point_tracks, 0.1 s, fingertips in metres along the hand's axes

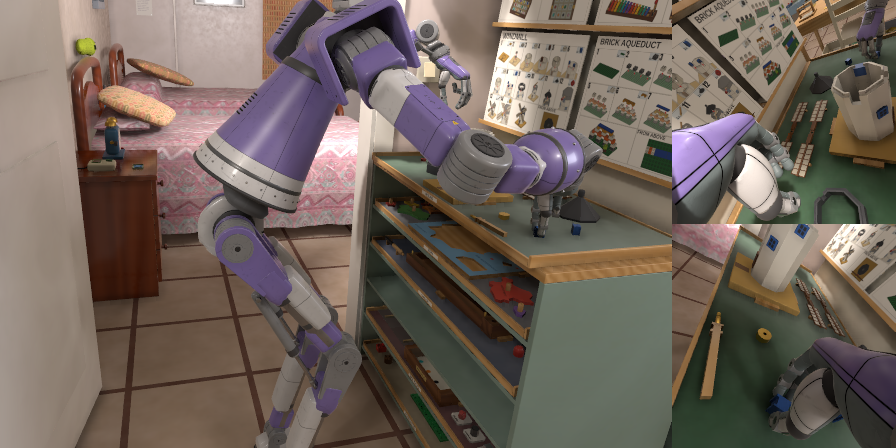R 453 9 1207, -5 94 35, 18 -34 92, 17, tips 15 31 125, 24 62 125, 6 63 125, -10 40 66. L 349 -362 1637, -5 94 35, -88 -21 43, 26, tips 15 -27 124, 23 -67 125, 6 -67 125, -10 -40 66. Base. Camera 1235, 5 -94 -35
0: (549.7, 174.9, 1.165)
1: (540.7, 230.0, 1.190)
2: (538.0, 224.4, 1.224)
3 thumb: (0.015, 0.031, 0.125)
4 index: (0.024, 0.062, 0.125)
5 middle: (0.006, 0.063, 0.125)
6 ring: (-0.010, 0.040, 0.066)
10: (456.3, 61.0, 1.595)
11: (443.9, 101.7, 1.646)
12: (458.6, 103.4, 1.627)
13 thumb: (0.015, -0.027, 0.124)
14 index: (0.023, -0.067, 0.125)
15 middle: (0.006, -0.067, 0.125)
16 ring: (-0.010, -0.040, 0.066)
base: (0.000, 0.000, 0.000)

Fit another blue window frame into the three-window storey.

0: (549.7, 174.8, 1.165)
1: (540.4, 229.4, 1.194)
2: (538.3, 224.9, 1.221)
3 thumb: (0.015, 0.036, 0.125)
4 index: (0.024, 0.057, 0.125)
5 middle: (0.006, 0.059, 0.125)
6 ring: (-0.010, 0.040, 0.067)
10: (456.3, 61.0, 1.595)
11: (443.8, 101.7, 1.646)
12: (458.6, 103.4, 1.627)
13 thumb: (0.015, -0.026, 0.124)
14 index: (0.023, -0.068, 0.125)
